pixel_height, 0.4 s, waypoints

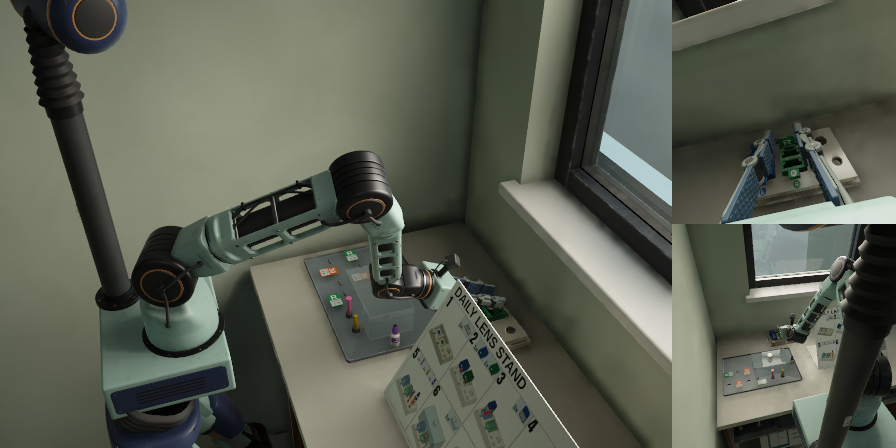R 301 1024 1160, 84 45 29, 33 0 -94, 34. Base. Camera 1110, -2 58 82, 100 4 0

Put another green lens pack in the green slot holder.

R480267140497501508500 B500500500
